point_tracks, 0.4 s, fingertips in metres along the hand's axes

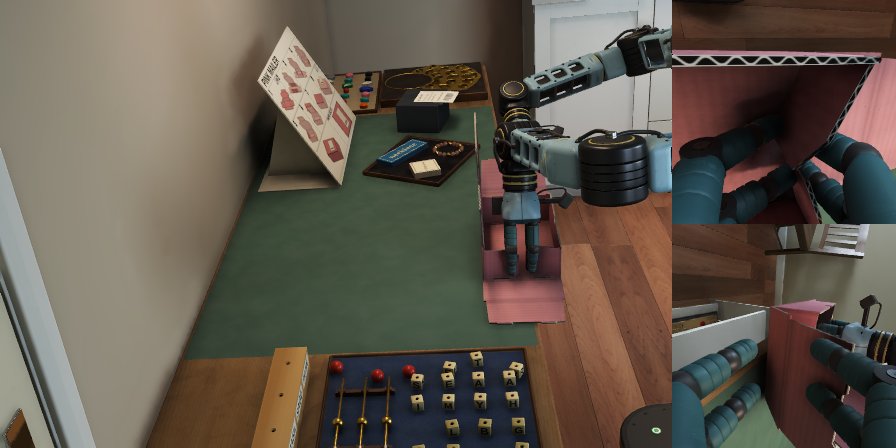R 392 -104 1777, 1 77 -64, -5 -64 -77, 36, tips 18 -26 131, 19 26 131, -19 24 131, -19 -26 131. L 330 72 1549, 6 98 16, -14 17 -98, 0, tips 17 6 131, 19 -8 131, -19 3 124, -19 14 133. Base. Camera 1640, -11 -88 -46
0: (518.8, 130.9, 1.854)
1: (525.5, 181.4, 1.799)
2: (528.7, 162.6, 1.756)
3 thumb: (0.018, -0.026, 0.131)
4 index: (0.019, 0.026, 0.131)
5 middle: (-0.019, 0.024, 0.131)
6 ring: (-0.019, -0.026, 0.131)
10: (519.2, 196.6, 1.530)
11: (521.0, 264.6, 1.540)
12: (520.3, 262.2, 1.559)
13 thumb: (0.017, 0.006, 0.131)
14 index: (0.019, -0.008, 0.131)
15 middle: (-0.019, 0.003, 0.124)
16 ring: (-0.019, 0.014, 0.133)
base: (0.000, 0.000, 0.000)

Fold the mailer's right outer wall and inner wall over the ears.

0: (511.9, 121.1, 1.782)
1: (503.9, 176.8, 1.747)
2: (504.7, 160.4, 1.700)
5 middle: (-0.019, 0.026, 0.132)
10: (518.8, 202.3, 1.531)
11: (521.4, 270.1, 1.542)
12: (520.7, 267.6, 1.562)
13 thumb: (0.018, -0.004, 0.126)
14 index: (0.019, 0.007, 0.123)
15 middle: (-0.019, 0.006, 0.124)
16 ring: (-0.019, -0.007, 0.124)
